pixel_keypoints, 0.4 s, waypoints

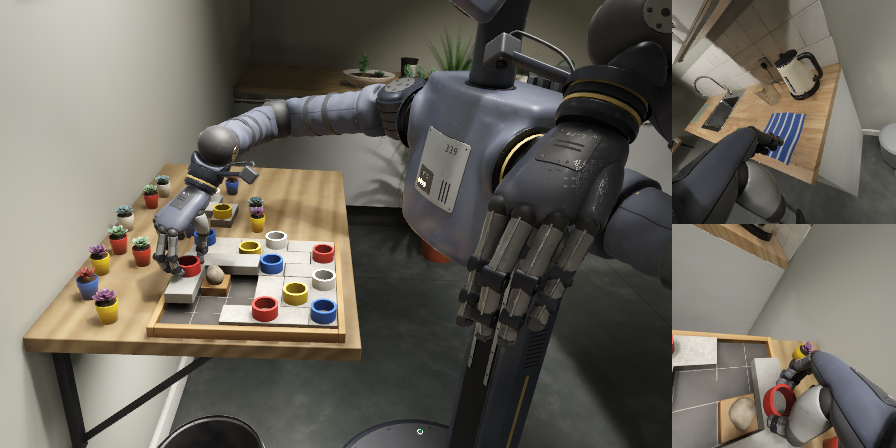R -270 72 941, -2 90 44, -63 33 -71, 35, tips 15 20 124, 23 69 125, 5 71 125, -10 43 56, -22 42 51. L 142 52 423, -6 90 43, 68 -28 68, 96, tips 15 12 123, 21 -106 124, 4 -106 125, -13 -107 122, -28 -104 102. Camera 1410, 6 -90 -43

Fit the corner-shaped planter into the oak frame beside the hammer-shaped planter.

R344475505361557499343570511t504541484i498481494m500480493r500500500l501499501 L706382500
